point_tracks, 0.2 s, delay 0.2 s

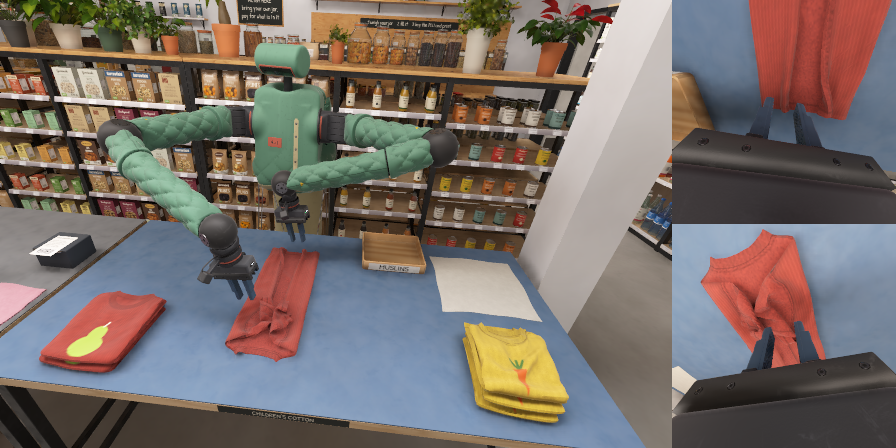R -249 194 872, 17 85 50, -96 2 28, 29. L -137 50 1137, 15 88 45, -94 -1 33, 29. Base. Camera 711, 5 -87 -49
0: (229.9, 259.0, 0.811)
1: (252.5, 293.7, 0.865)
2: (236.8, 293.1, 0.878)
10: (289.6, 206.8, 1.083)
11: (290.7, 236.8, 1.146)
12: (303.1, 237.1, 1.129)
base: (0.000, 0.000, 0.000)

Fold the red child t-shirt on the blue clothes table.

0: (222.3, 262.2, 0.794)
1: (244.2, 297.3, 0.851)
2: (230.6, 292.9, 0.872)
10: (301.4, 208.7, 1.034)
11: (299.8, 238.9, 1.100)
12: (311.4, 241.9, 1.076)
